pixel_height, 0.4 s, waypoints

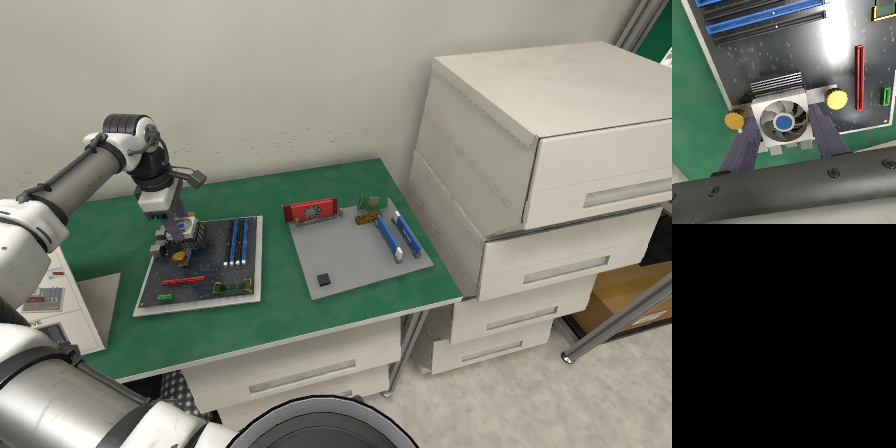R -344 505 476, 1 100 -1, 15 -1 -99, 51. Base. Camera 595, 0 72 69, 100 0 0

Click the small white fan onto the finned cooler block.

R182228079500501500490 B499500500
